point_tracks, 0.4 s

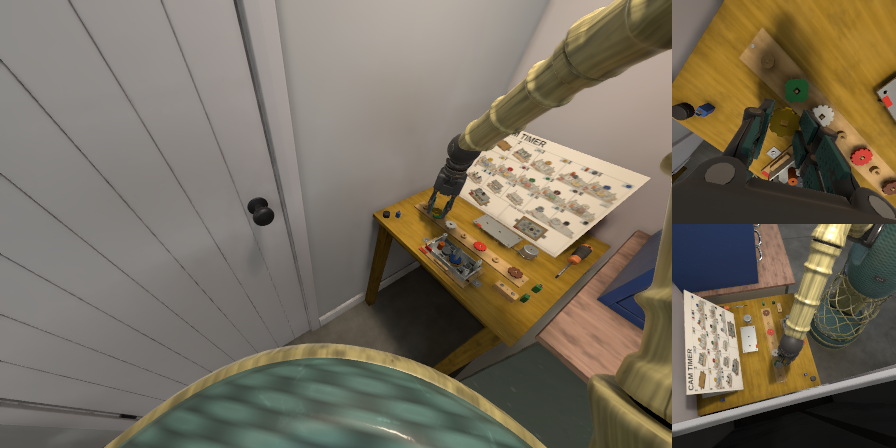R 367 -56 804, 0 69 72, 86 37 -36, 35. Camera 1414, 0 -70 -72
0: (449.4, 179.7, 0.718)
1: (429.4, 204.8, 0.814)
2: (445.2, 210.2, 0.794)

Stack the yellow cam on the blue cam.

0: (464.9, 191.4, 0.645)
1: (442.1, 220.7, 0.731)
2: (457.5, 221.0, 0.730)
